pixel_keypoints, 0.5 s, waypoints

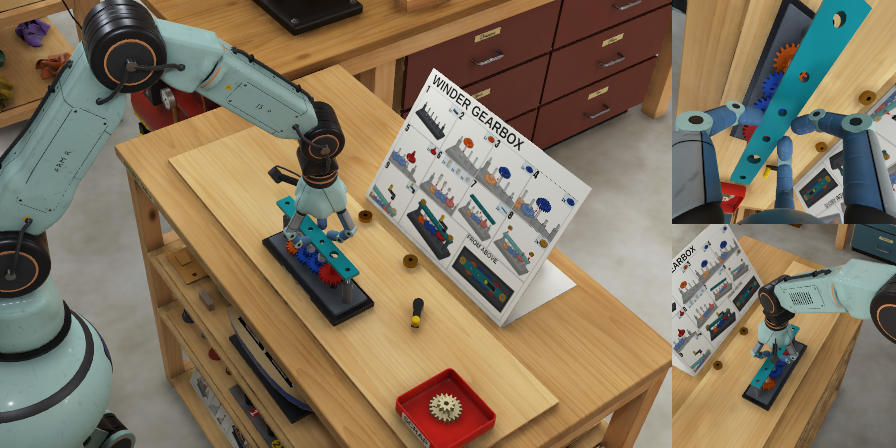R -25 22 1589, 1 67 74, 85 -40 35, 28, tips 0 -32 134, 14 9 130, -15 10 130. Base. Camera 1222, 2 -72 -69

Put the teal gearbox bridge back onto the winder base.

R485452506478527507494516504t500508496i500495498m502492496 B500500500
